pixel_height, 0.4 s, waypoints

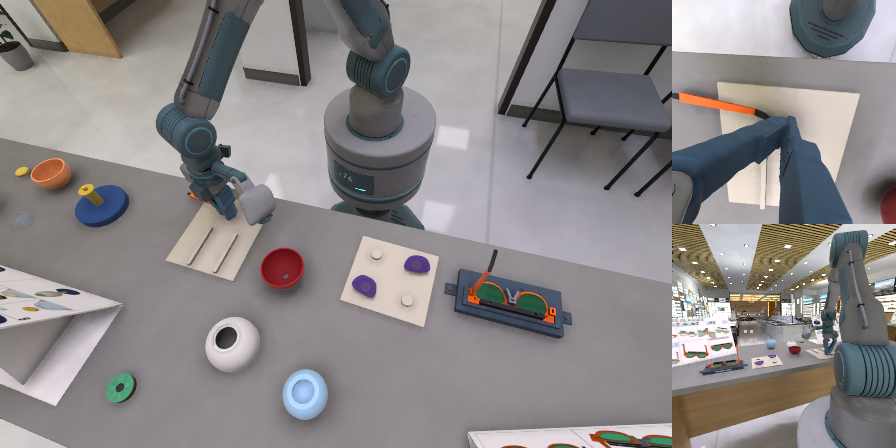R -281 625 460, -2 100 2, 86 3 -51, 0. Base. Camera 644, -4 83 56, 100 5 0

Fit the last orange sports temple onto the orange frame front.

R223202048503485507500 B500500500
